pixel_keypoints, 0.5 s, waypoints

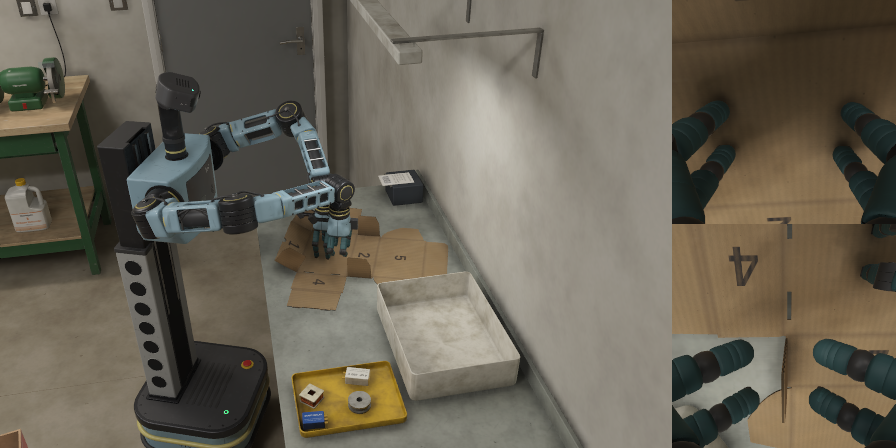R 12 86 1990, 2 84 54, 16 -53 83, 33, tips 18 -25 109, 19 25 109, -19 24 109, -19 -24 110. L -32 71 2148, 3 85 53, 25 -52 82, 77, tips 18 47 131, 19 -46 131, -19 -46 131, -19 46 131. Base. Camera 1222, -2 -85 -53

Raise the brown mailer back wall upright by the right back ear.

R518512510517570509520554509t500500500i500501500m500501500r500499500 L488488504493523505485549502t500501500i500499500m500498500r500501500 B500500500
